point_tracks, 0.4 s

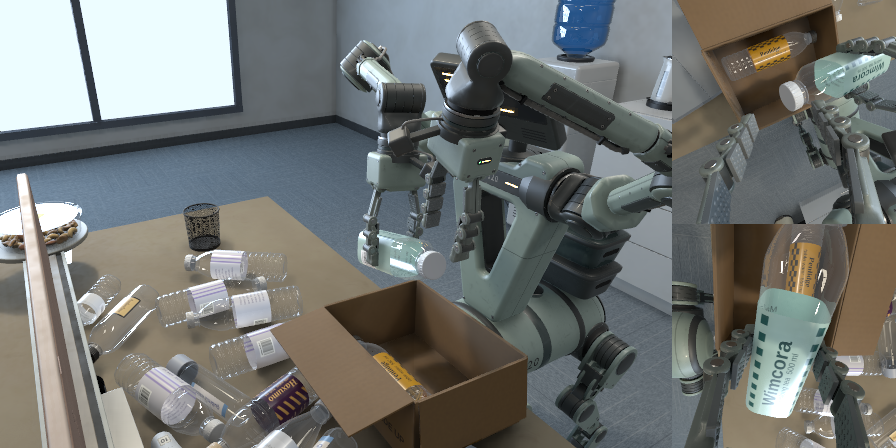R 92 46 874, -3 97 26, -93 7 -37, 58. L 147 10 713, -3 78 63, -37 -59 72, 62. Camera 1388, 0 -91 -43
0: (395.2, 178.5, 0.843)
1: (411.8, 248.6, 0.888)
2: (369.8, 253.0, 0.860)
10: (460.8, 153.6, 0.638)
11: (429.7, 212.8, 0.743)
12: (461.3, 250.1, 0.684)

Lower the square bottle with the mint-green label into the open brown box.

0: (430.2, 216.6, 0.792)
1: (437.0, 276.8, 0.868)
2: (400.2, 287.1, 0.837)
10: (534.5, 175.5, 0.579)
11: (486.5, 242.0, 0.678)
12: (536.8, 280.0, 0.621)
